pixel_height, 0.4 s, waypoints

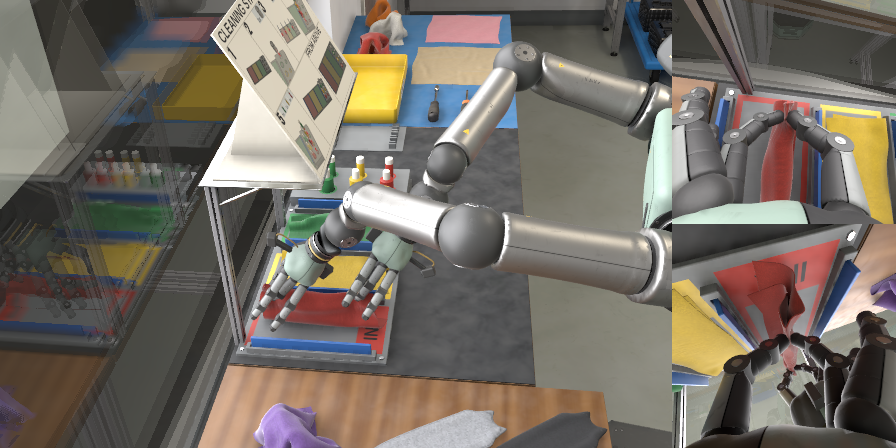R -15 1012 1181, -59 79 -18, -13 -31 -94, 0, tips 0 -3 143, 23 85 142, 0 14 147, -23 88 141. L -194 1003 1192, -67 73 15, 13 -9 99, 1, tips 0 12 144, 23 -86 141, 0 -7 145, -23 -87 141. Base. Camera 1097, -4 58 81, 100 7 0

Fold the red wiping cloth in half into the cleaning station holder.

R360288085t500502499i500500500m500492497r500505496 L272286093501500500499t500498499i500501500m500502499r500500499 B500500500
